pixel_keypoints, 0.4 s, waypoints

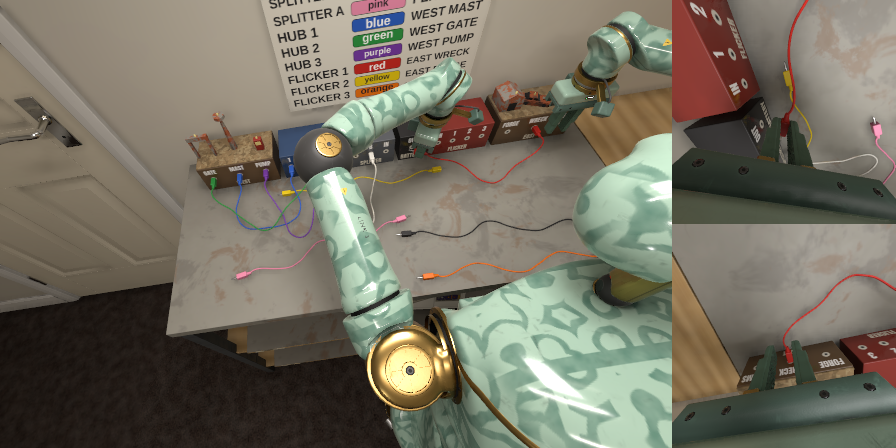R 518 -230 761, 9 44 89, -99 16 2, 22. L 208 -182 797, 2 37 93, -35 87 -34, 11. Base. Camera 692, -9 -50 -86

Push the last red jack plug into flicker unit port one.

R749290500 L607333489592389493597380487 B500500500
